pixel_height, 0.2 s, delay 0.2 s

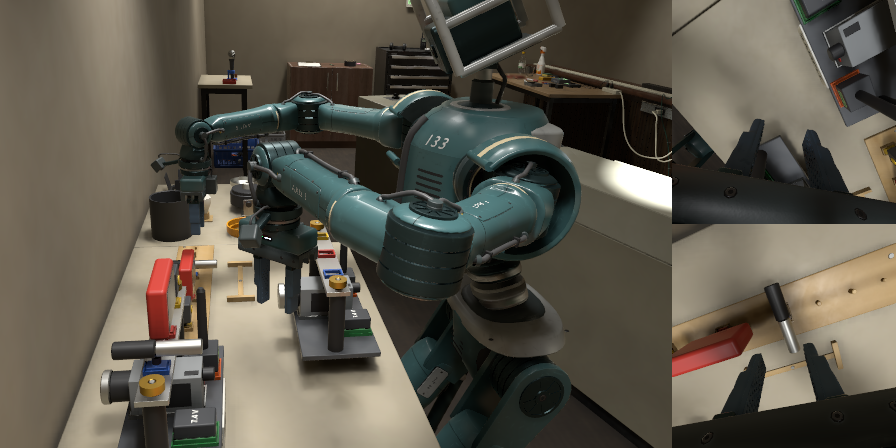R -291 491 1266, 0 100 -2, -5 2 100, 42. L -72 428 810, -1 100 1, -84 -1 55, 42. Base. Camera 628, 1 35 94, 100 -4 0

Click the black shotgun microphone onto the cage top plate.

R192248076500489501500 L276298200500500500500 B500500500
